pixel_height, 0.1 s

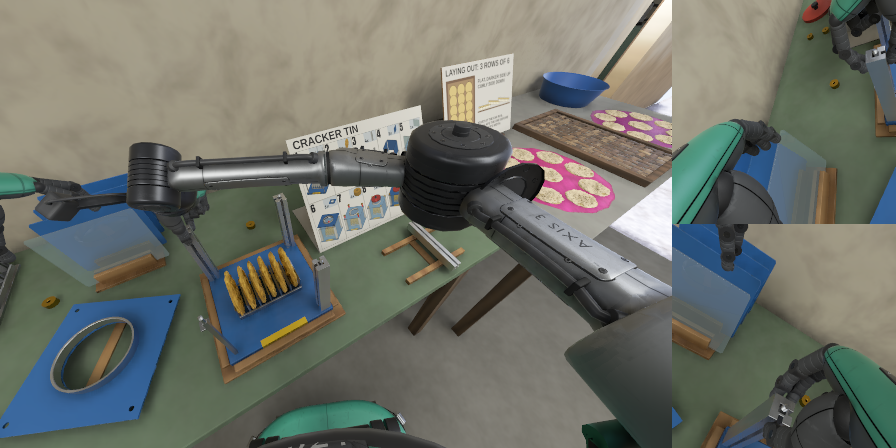R -288 362 305, -10 99 -3, -47 -2 88, 18, tips 17 29 125, 24 62 125, 6 63 125, -10 43 57, -21 39 53. L -489 322 276, 0 100 0, -40 0 -92, 96, tips 15 18 120, 21 -111 121, 4 -112 122, -12 -113 118, -28 -110 98. Base. Head -7 42. Camera 546, 1 74 67, 100 -1 0

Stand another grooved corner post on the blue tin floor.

R186232183500500500498t501499500r500500500l501500500 L053229223t500500500r500500500l500500500 B500500500 E500499
